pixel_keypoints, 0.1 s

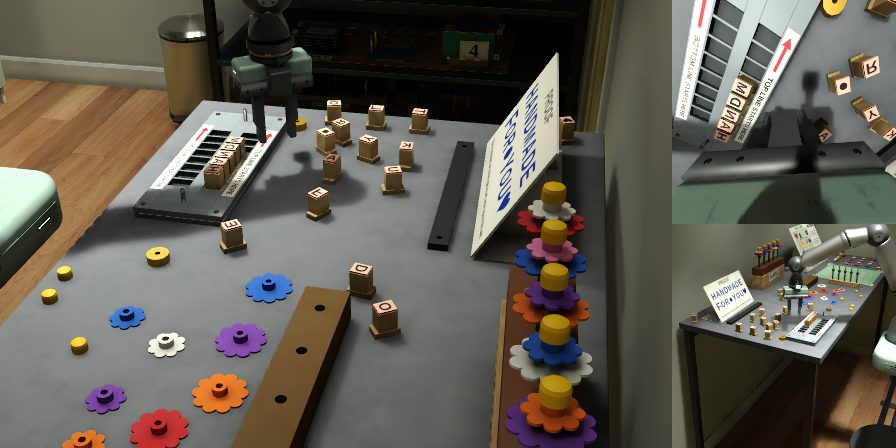R -92 -143 1348, 3 84 54, 93 -21 29, 37. Base. Camera 668, -3 -85 -53

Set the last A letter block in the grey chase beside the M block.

R467258490457378483483359497
